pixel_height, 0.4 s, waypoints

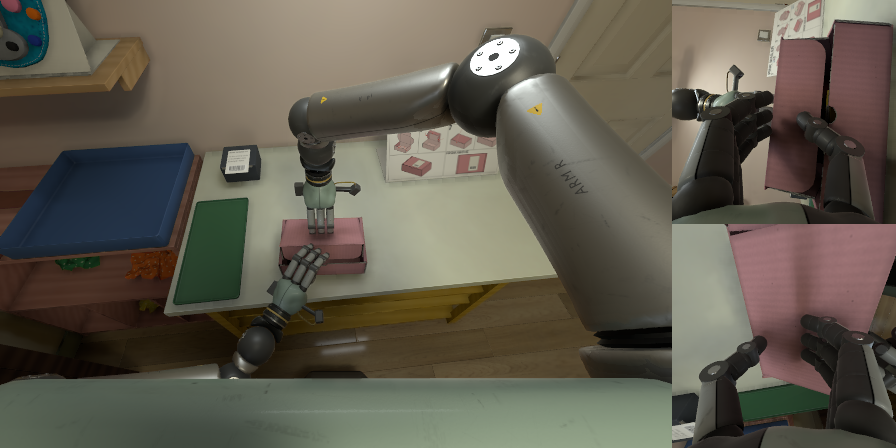R -38 585 419, 0 100 -8, 5 -8 -100, 39, tips 0 -29 145, 23 27 147, 0 27 146, -23 27 147. L -46 591 310, 52 -9 85, 4 100 9, 27, tips 0 24 145, 23 -21 146, 0 -21 146, -23 -21 147. Base. Head 0 55. Camera 710, 0 82 57, 100 0 0

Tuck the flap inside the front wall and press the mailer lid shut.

R321222118505502501501t500500500i500503501m500500500r500501499 L316257117507500500501t500501501i500501500m500500500r500500500 B500500500 E499500
